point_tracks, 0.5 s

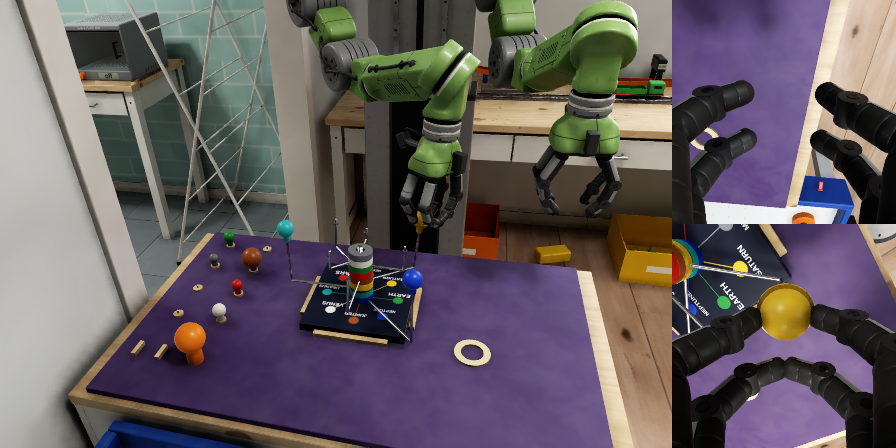R 164 -10 913, -3 88 48, 75 -29 59, 27, tips 18 -20 145, 18 23 147, -18 5 141, -18 -5 141. L 374 -35 835, 5 85 52, 99 3 -16, 38, tips 19 27 146, 18 -27 146, -18 -27 146, -18 27 146. Base. Camera 1408, -6 -85 -52
0: (437.1, 152.9, 0.856)
1: (419.6, 221.5, 0.900)
2: (437.2, 213.6, 0.927)
3: (0.018, -0.020, 0.145)
4: (0.018, 0.023, 0.147)
5: (-0.018, 0.005, 0.141)
6: (-0.018, -0.005, 0.141)
10: (583.7, 130.0, 0.773)
11: (588.7, 201.4, 0.831)
12: (550.0, 200.5, 0.840)
13: (0.019, 0.027, 0.146)
14: (0.018, -0.027, 0.146)
15: (-0.018, -0.027, 0.146)
16: (-0.018, 0.027, 0.146)
base: (0.000, 0.000, 0.000)

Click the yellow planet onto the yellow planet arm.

0: (425.1, 147.4, 0.838)
1: (410.7, 218.8, 0.884)
2: (434.8, 205.2, 0.918)
3: (0.018, -0.031, 0.146)
4: (0.018, 0.031, 0.146)
5: (-0.018, 0.020, 0.143)
6: (-0.018, -0.020, 0.144)
10: (583.0, 130.2, 0.772)
11: (588.1, 201.6, 0.830)
12: (549.6, 200.7, 0.839)
15: (-0.018, -0.026, 0.146)
